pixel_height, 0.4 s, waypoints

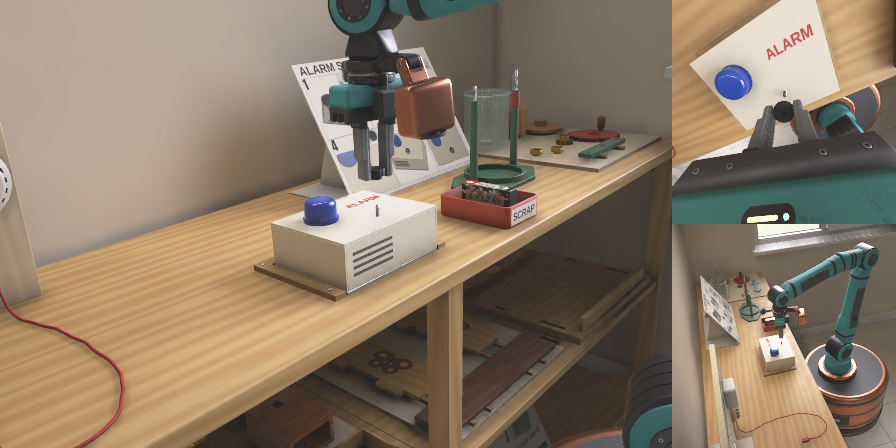R 42 214 844, 0 100 0, 86 0 52, 26. Camera 358, -2 33 94, 100 6 0

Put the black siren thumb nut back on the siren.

R377198100500500500475
